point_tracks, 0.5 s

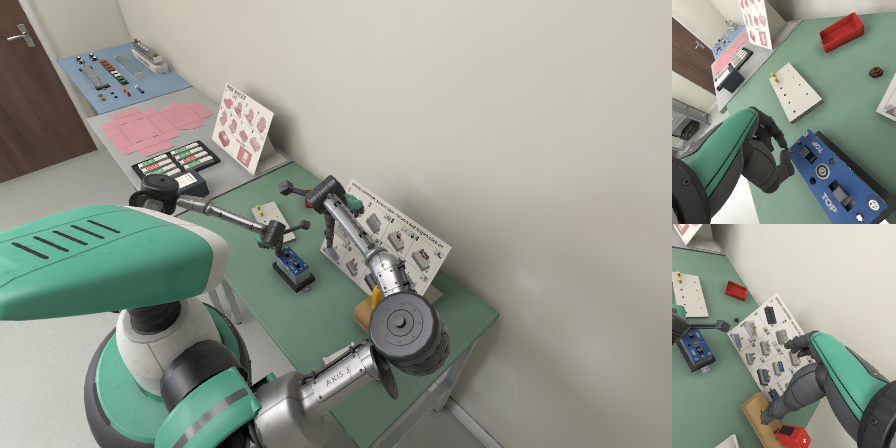R 6 8 942, 1 71 70, 36 -66 66, 96, tips 15 -12 123, 21 106 124, 4 106 125, -13 107 122, -28 104 102. L -201 93 1260, 3 70 71, 42 64 -64, 0, tips 18 -35 107, 19 -53 108, 6 -44 65, -10 -42 58, -21 -41 52. Base. Camera 1036, -1 -72 -70
0: (337.0, 189.6, 0.857)
1: (328.7, 242.0, 0.904)
2: (345.2, 211.6, 0.980)
3: (0.015, -0.012, 0.123)
4: (0.021, 0.106, 0.124)
5: (0.004, 0.106, 0.125)
6: (-0.013, 0.107, 0.122)
7: (-0.028, 0.104, 0.102)
10: (270.4, 225.9, 1.175)
11: (276.8, 252.4, 1.254)
12: (274.9, 248.3, 1.267)
13: (0.018, -0.035, 0.107)
14: (0.019, -0.053, 0.108)
15: (0.006, -0.044, 0.065)
16: (-0.010, -0.042, 0.058)
17: (-0.021, -0.041, 0.052)
base: (0.000, 0.000, 0.000)

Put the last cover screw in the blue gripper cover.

0: (336.9, 189.5, 0.857)
1: (328.7, 241.9, 0.903)
2: (345.1, 211.6, 0.980)
10: (270.2, 226.2, 1.178)
11: (276.6, 252.7, 1.257)
12: (274.7, 248.7, 1.270)
13: (0.018, -0.038, 0.105)
14: (0.019, -0.050, 0.106)
15: (0.006, -0.044, 0.067)
16: (-0.010, -0.041, 0.060)
17: (-0.021, -0.041, 0.053)
